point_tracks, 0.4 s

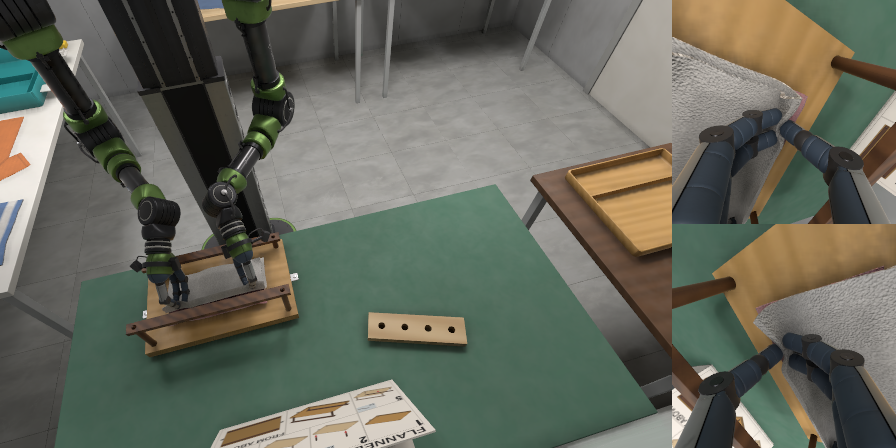R -413 201 977, 14 86 49, 9 -50 86, 1, tips 0 -10 146, 12 7 147, -12 11 147. L -227 157 1000, 14 86 49, 50 36 -78, 0, tips 0 4 145, 12 -10 147, -12 -13 145. Base. Camera 1773, -4 -60 -80
0: (159.8, 262.8, 0.918)
1: (174.9, 302.8, 0.968)
2: (178.6, 297.2, 0.986)
3: (0.000, -0.010, 0.146)
4: (0.012, 0.007, 0.147)
5: (-0.012, 0.011, 0.147)
10: (238.0, 244.5, 0.941)
11: (251.4, 283.7, 0.992)
12: (249.0, 280.1, 1.008)
13: (0.000, 0.004, 0.145)
14: (0.012, -0.010, 0.147)
15: (-0.012, -0.013, 0.145)
base: (0.000, 0.000, 0.000)

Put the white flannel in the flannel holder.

0: (162.2, 268.4, 0.926)
1: (177.0, 308.8, 0.971)
2: (180.5, 303.8, 0.989)
3: (0.000, 0.009, 0.137)
4: (0.012, -0.008, 0.140)
5: (-0.012, -0.005, 0.141)
10: (240.3, 249.7, 0.950)
11: (253.1, 289.5, 0.996)
12: (250.8, 286.0, 1.012)
13: (0.000, -0.011, 0.136)
14: (0.012, 0.006, 0.140)
15: (-0.012, -0.003, 0.141)
